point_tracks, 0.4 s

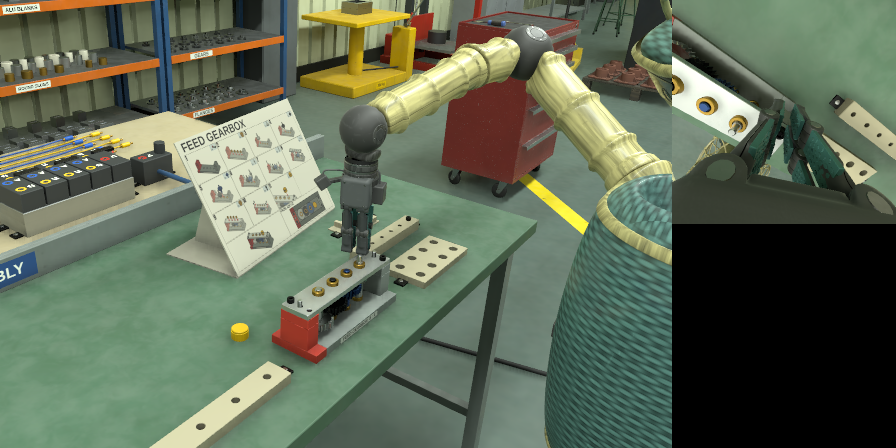R 40 36 1295, -4 90 44, 29 -41 87, 11. Base. Camera 1527, 4 -90 -44
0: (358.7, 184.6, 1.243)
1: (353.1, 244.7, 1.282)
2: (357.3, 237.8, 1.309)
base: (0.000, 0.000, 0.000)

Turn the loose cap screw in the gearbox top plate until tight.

0: (365.1, 182.6, 1.254)
1: (356.9, 239.5, 1.303)
2: (366.2, 238.1, 1.310)
